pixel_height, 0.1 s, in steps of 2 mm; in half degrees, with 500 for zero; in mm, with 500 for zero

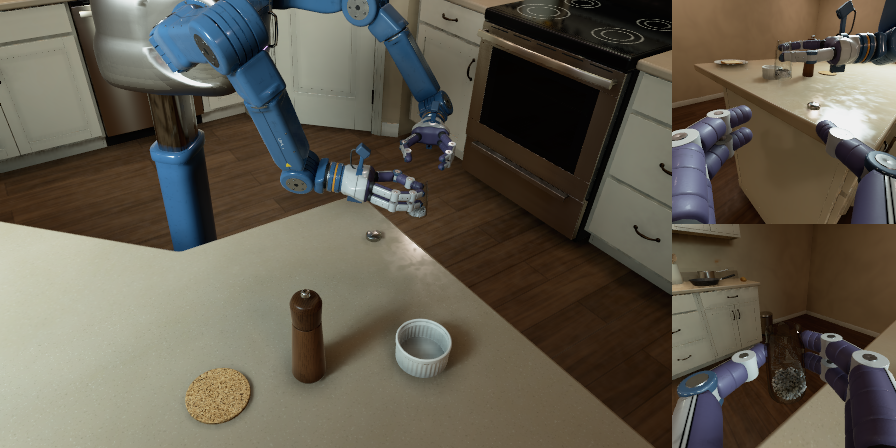R 159 601 892, 98 11 -15, -15 -6 -99, 27, tips 0 -22 145, 12 22 146, -12 24 146. L 210 647 1097, -23 10 -97, -97 0 23, 60, tips 0 39 146, 12 -38 146, -12 -38 146. Camera 1641, 0 61 79, 100 0 0

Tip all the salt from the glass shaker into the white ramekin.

R413208520501537499485t500532483i500475489m500473489 L425157496500500500499t500500500i500500500m500500500
